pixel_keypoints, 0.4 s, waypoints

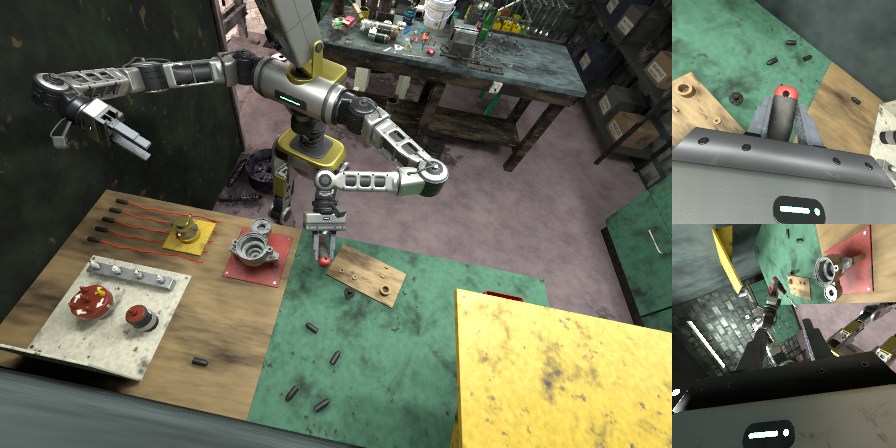R -462 -179 747, 79 53 31, -50 27 82, 50. L -35 88 871, -3 99 14, -96 1 -28, 32. Base. Camera 996, 9 -55 -83

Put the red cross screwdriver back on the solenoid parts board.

R257340500 L512503552519560574524556567 B500500500
